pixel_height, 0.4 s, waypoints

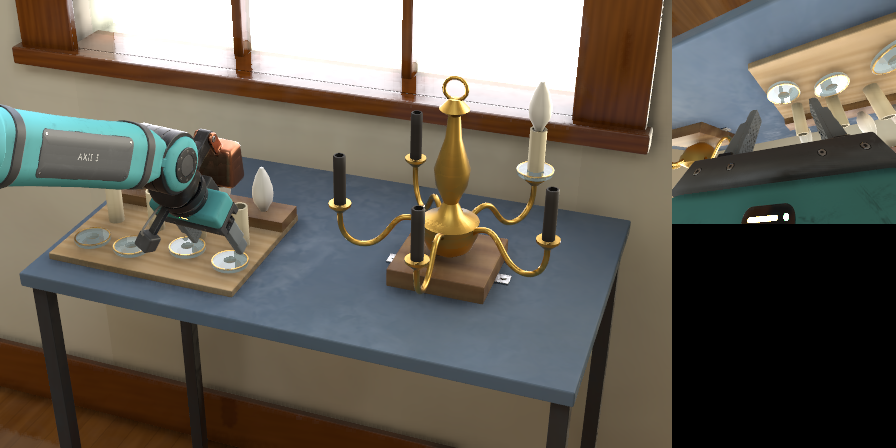R -187 835 1433, 24 84 49, -90 0 44, 68. Base. Camera 912, -1 49 87, 100 1 0

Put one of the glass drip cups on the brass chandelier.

R228256029500500500500
